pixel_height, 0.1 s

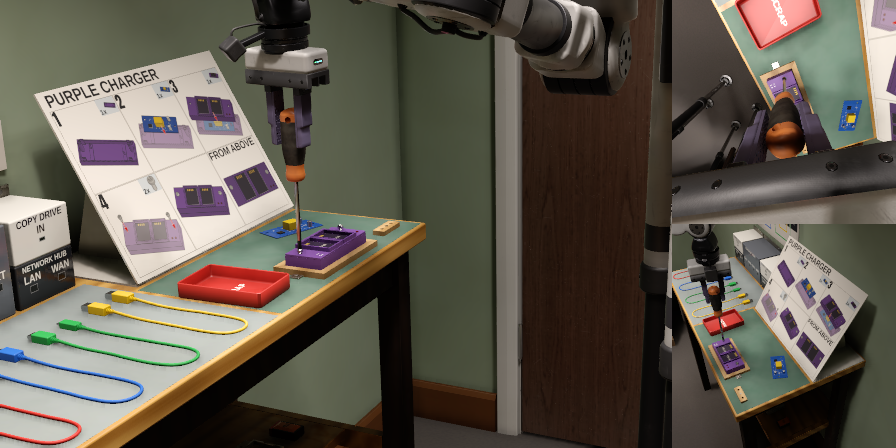R -77 322 1502, 0 100 2, -78 -1 63, 33. Camera 518, -1 29 96, 100 5 0

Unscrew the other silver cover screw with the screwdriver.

R292137194500464500490
